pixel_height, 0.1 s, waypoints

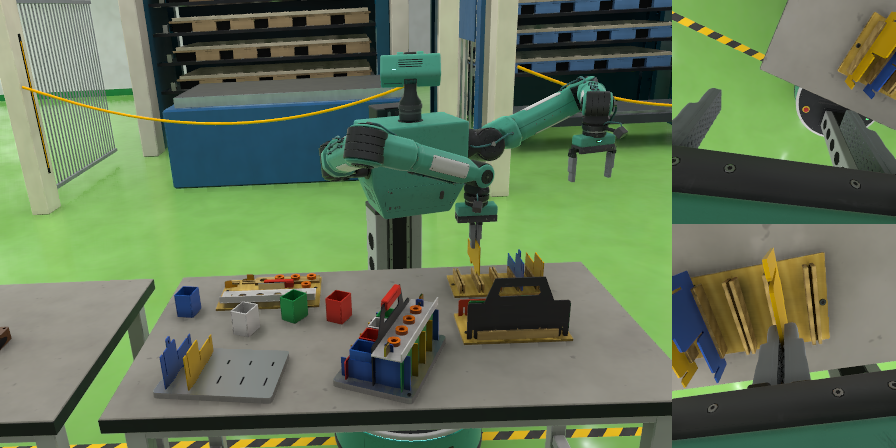R 369 665 1599, 0 100 0, -100 0 1, 3. L 722 504 1695, 0 100 0, -97 0 -25, 110. Base. Camera 815, -2 34 94, 100 5 0

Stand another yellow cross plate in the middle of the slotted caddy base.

R450237191500500500497 L589174311500500500500 B500501501
